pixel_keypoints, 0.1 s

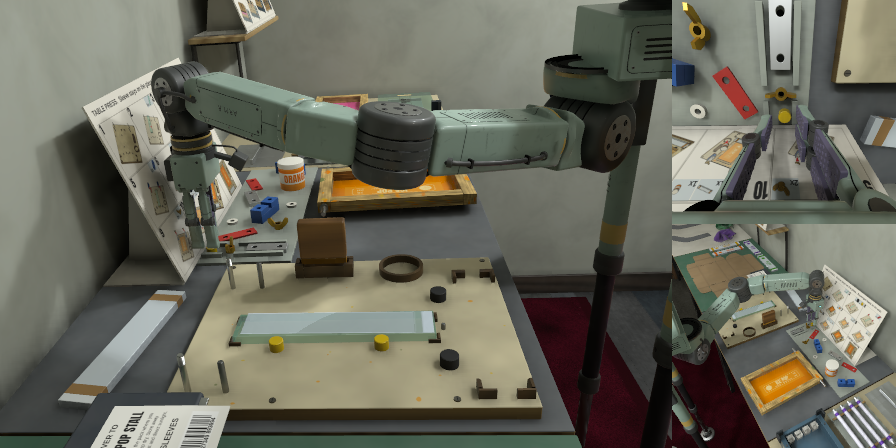R -217 14 976, 7 91 42, -8 42 -90, 30. Base. Camera 454, -7 -90 -42

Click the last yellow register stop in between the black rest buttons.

R360415502 B500500500
